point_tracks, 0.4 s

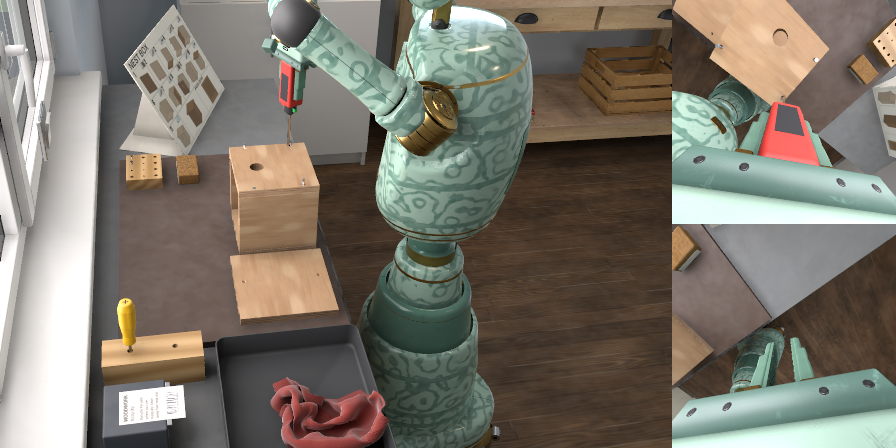R -103 -457 2167, -8 81 58, 17 -57 81, 20. L -102 -306 1855, -9 81 58, -64 -49 59, 42. Base. Camera 1215, 6 -80 -59
0: (299.1, 8.2, 2.097)
1: (294.9, 54.5, 2.151)
2: (298.0, 48.5, 2.184)
10: (293.4, 39.4, 1.785)
11: (282.4, 83.5, 1.873)
12: (298.8, 94.3, 1.837)
base: (0.000, 0.000, 0.000)

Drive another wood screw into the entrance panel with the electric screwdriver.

0: (299.2, 8.3, 2.097)
1: (295.0, 54.6, 2.151)
2: (298.2, 48.6, 2.184)
10: (293.3, 40.5, 1.787)
11: (284.0, 85.6, 1.872)
12: (297.8, 94.4, 1.841)
